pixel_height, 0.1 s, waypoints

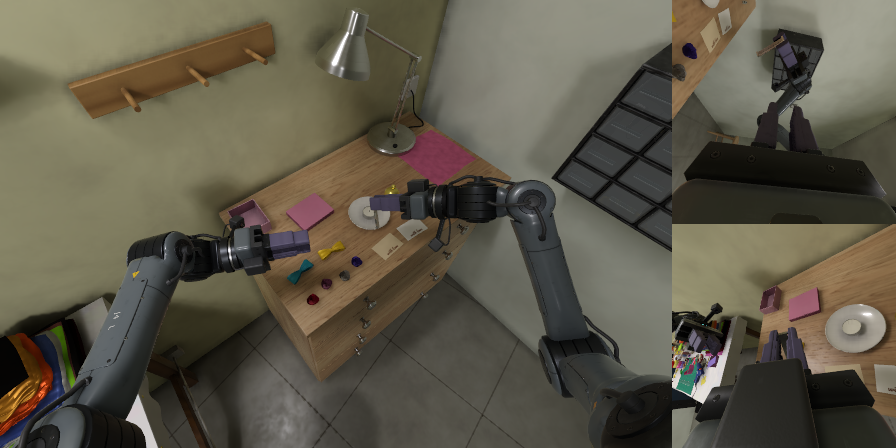R 94 542 446, -82 44 36, 55 47 69, 13. L -65 521 328, 98 0 20, 0 -100 0, 20. Base. Head -37 54. Camera 722, 0 81 58, 100 0 0

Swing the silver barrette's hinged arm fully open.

R365210187471486517487 L302241202500499499500 B500500500 E501500
